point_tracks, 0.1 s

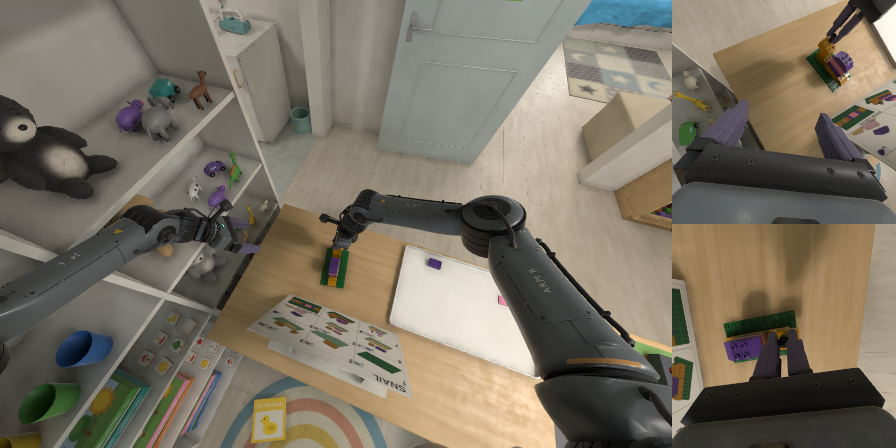R 0 76 856, -29 43 86, 18 -85 49, 14. L -283 42 732, 49 18 85, 53 72 -45, 94. Base. Camera 891, 0 -50 -87
0: (345.3, 230.4, 0.753)
1: (334.1, 247.0, 0.848)
2: (335.7, 238.9, 0.864)
10: (213.2, 230.4, 0.629)
11: (254.7, 249.3, 0.706)
12: (242.4, 223.3, 0.757)
base: (0.000, 0.000, 0.000)

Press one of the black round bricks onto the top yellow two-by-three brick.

0: (345.2, 231.8, 0.761)
1: (334.4, 246.3, 0.858)
2: (335.3, 241.7, 0.868)
10: (213.2, 230.5, 0.629)
11: (254.6, 249.4, 0.706)
12: (242.3, 223.4, 0.757)
